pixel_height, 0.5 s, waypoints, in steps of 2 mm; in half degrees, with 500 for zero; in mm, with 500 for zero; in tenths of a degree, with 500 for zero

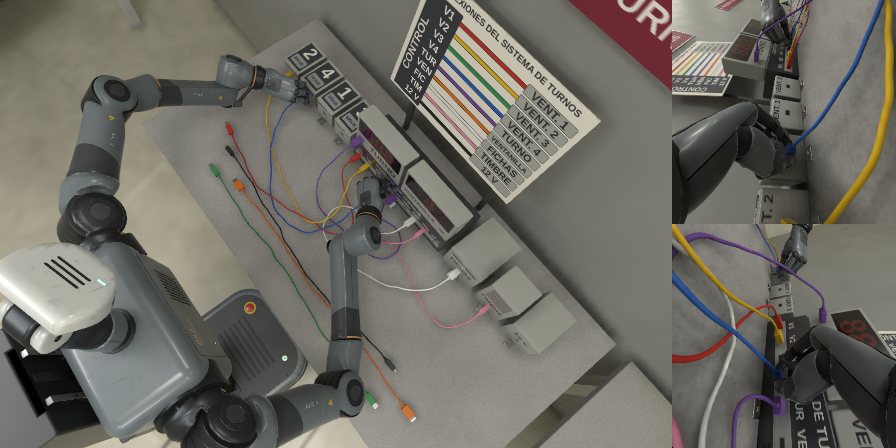R 125 1118 456, 56 71 43, -34 -28 90, 0, tips 14 35 122, 25 58 124, 6 45 63, -14 43 56. L -98 1119 760, 54 73 42, -79 27 56, 0, tips 14 -36 123, 25 -58 123, 6 -45 63, -14 -43 56. Base. Camera 1982, 0 95 30, 100 0 0

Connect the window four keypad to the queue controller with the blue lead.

R381188433500499499500t505522492i498481491m500500500r500500500 L302092434500501499500t505478492i498519492m500500500r500500500 B500500500
